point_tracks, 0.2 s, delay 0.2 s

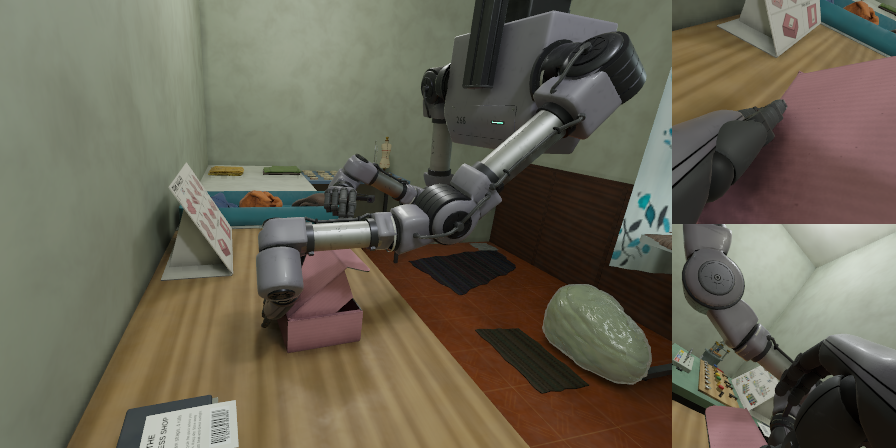R 23 6 829, -8 86 -50, 1 -50 -87, 47, tips 15 16 124, 23 78 125, 5 77 125, -11 40 66, -27 38 60. L -62 179 771, 56 51 65, 79 -10 -60, 30, tips 56 -104 75, 30 -144 97, 5 -153 102, -20 -145 98, -44 -123 85. Base. Camera 1256, 6 -95 -31
0: (347.8, 184.1, 0.889)
1: (344.1, 232.2, 0.858)
2: (345.1, 218.0, 0.800)
3: (0.015, 0.016, 0.124)
4: (0.023, 0.078, 0.125)
5: (0.005, 0.077, 0.125)
6: (-0.011, 0.040, 0.066)
7: (-0.027, 0.038, 0.060)
10: (269.3, 283.3, 0.693)
11: (315.3, 305.5, 0.756)
12: (298.4, 304.5, 0.786)
13: (0.056, -0.104, 0.075)
14: (0.030, -0.144, 0.097)
15: (0.005, -0.153, 0.102)
16: (-0.020, -0.145, 0.098)
17: (-0.044, -0.123, 0.085)
base: (0.000, 0.000, 0.000)

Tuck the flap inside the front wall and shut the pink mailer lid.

0: (347.0, 184.4, 0.890)
1: (343.4, 232.4, 0.859)
2: (344.3, 218.2, 0.801)
3: (0.015, 0.015, 0.124)
5: (0.005, 0.078, 0.125)
6: (-0.011, 0.041, 0.066)
10: (269.3, 283.3, 0.693)
11: (315.3, 305.6, 0.756)
12: (298.4, 304.6, 0.786)
13: (0.057, -0.103, 0.075)
16: (-0.020, -0.145, 0.097)
17: (-0.044, -0.124, 0.084)
